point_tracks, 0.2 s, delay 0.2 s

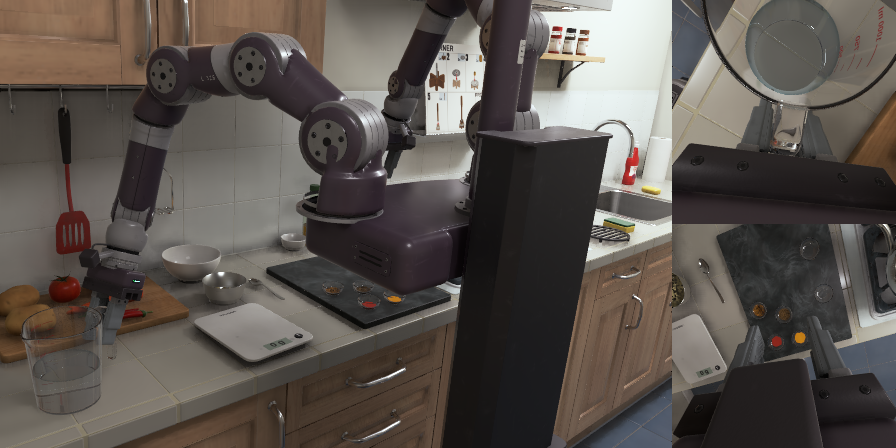R 99 -123 1442, -24 80 55, 85 -10 52, 50. L -416 195 1064, -24 97 -9, -89 -18 43, 26. Base. Camera 603, 6 -96 -29
0: (391.2, 126.6, 1.376)
1: (364.3, 172.1, 1.424)
2: (388.2, 170.4, 1.461)
10: (117.0, 267.4, 1.074)
11: (89.4, 330.5, 1.074)
12: (108.3, 337.3, 1.054)
base: (0.000, 0.000, 0.000)

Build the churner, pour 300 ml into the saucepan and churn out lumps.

0: (391.3, 126.5, 1.376)
1: (364.4, 172.0, 1.423)
2: (388.3, 170.3, 1.460)
10: (113.5, 231.3, 1.052)
11: (92.6, 297.5, 1.050)
12: (101.0, 300.2, 1.042)
